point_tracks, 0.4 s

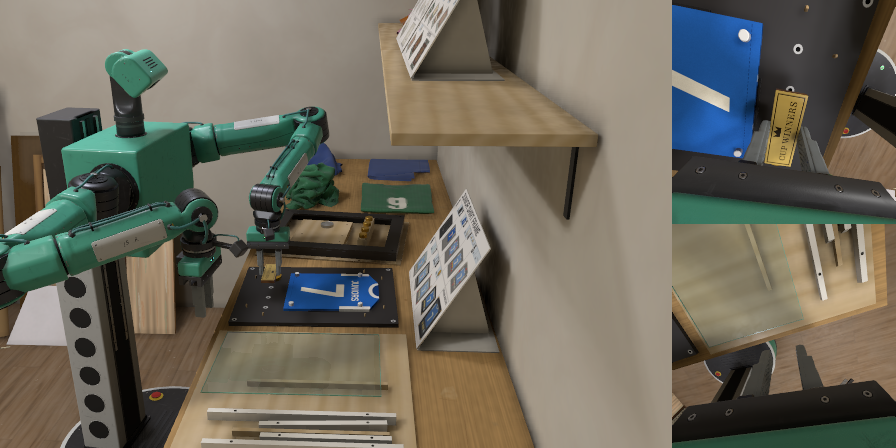R -267 167 1318, 0 93 37, -19 36 -91, 30. L -180 126 1773, 1 93 37, -100 -1 4, 35. Base. Camera 831, -1 -93 -36
0: (198.6, 251.3, 1.274)
1: (207.9, 299.5, 1.341)
2: (198.6, 311.4, 1.295)
10: (267.1, 228.4, 1.729)
11: (259.1, 269.1, 1.774)
12: (279.1, 269.3, 1.772)
base: (0.000, 0.000, 0.000)

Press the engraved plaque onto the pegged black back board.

0: (198.7, 251.1, 1.274)
1: (208.0, 299.3, 1.341)
2: (198.6, 311.2, 1.295)
10: (266.6, 239.2, 1.727)
11: (260.4, 279.7, 1.771)
12: (276.8, 279.9, 1.770)
